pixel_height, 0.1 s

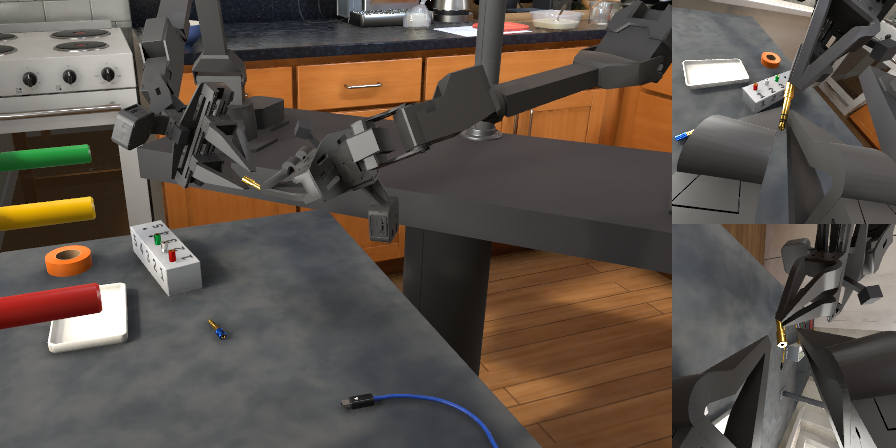R -119 284 806, 64 37 -67, 37 -92 -15, 26. L -82 296 791, -83 47 31, 33 -4 94, 5. Camera 433, 0 40 92, 100 0 0

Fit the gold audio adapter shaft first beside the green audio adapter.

R241174149500500500479 L270187137500500500495
